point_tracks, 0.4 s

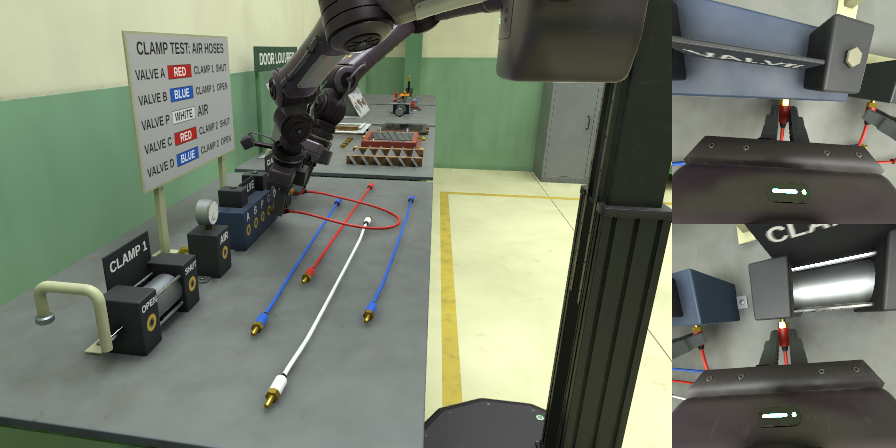R -91 -92 1292, -36 93 13, 17 -7 98, 14. L -124 -36 1134, -19 79 58, 19 -55 82, 14. Base. Camera 382, 0 -95 -32
0: (315.8, 141.8, 1.277)
1: (297.5, 186.7, 1.276)
2: (300.7, 186.8, 1.309)
10: (286.4, 159.8, 1.065)
11: (281.0, 202.7, 1.148)
12: (276.8, 210.6, 1.121)
base: (0.000, 0.000, 0.000)

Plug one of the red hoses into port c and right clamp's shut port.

0: (309.1, 141.6, 1.280)
1: (290.9, 186.1, 1.285)
2: (293.0, 186.2, 1.305)
10: (278.7, 160.1, 1.069)
11: (271.9, 203.9, 1.146)
12: (269.3, 208.7, 1.130)
